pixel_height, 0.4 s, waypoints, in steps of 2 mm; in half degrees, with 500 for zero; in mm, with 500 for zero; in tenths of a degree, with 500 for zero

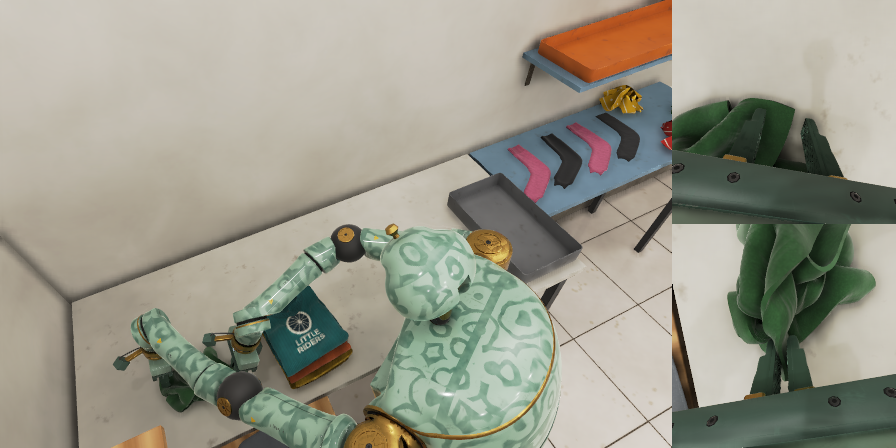R -329 1069 450, -38 91 -17, -41 0 91, 9. L -525 1093 451, -18 97 -14, -42 5 91, 40. Base. Camera 1914, -5 75 66, 100 6 0

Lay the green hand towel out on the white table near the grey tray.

R234369423500500500498 L163376407500500500500 B500500500
